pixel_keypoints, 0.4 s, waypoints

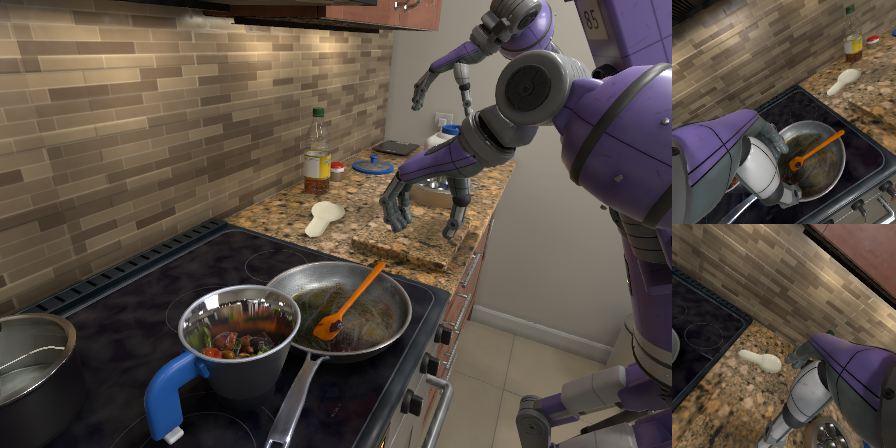R 229 -251 864, -5 90 42, -85 -26 46, 96, tips 15 -12 123, 21 106 124, 4 106 125, -13 107 122. L 124 -1 549, 1 84 53, 84 28 -47, 47, tips 15 -15 124, 21 -78 126, 4 -78 125, -12 -78 122. Camera 1389, 4 -90 -43

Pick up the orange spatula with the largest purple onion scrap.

R629236565645327561596316561 L552440635564546644536528626t500496500i500510500m500509500r500511500
